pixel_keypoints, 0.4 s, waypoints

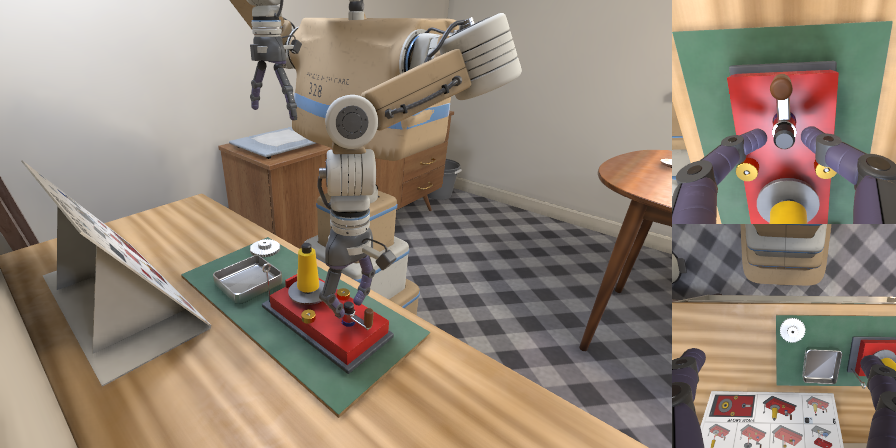R -141 -260 891, 1 88 47, 68 34 -65, 126, tips 0 -74 146, 0 74 147. L 22 135 672, 1 88 47, -71 34 -62, 28, tips 0 22 146, 0 -22 147. Base. Camera 522, 0 -88 -47

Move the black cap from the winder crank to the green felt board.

R432240500 L513526500504625505519609495t500495500i500505500 B500500500
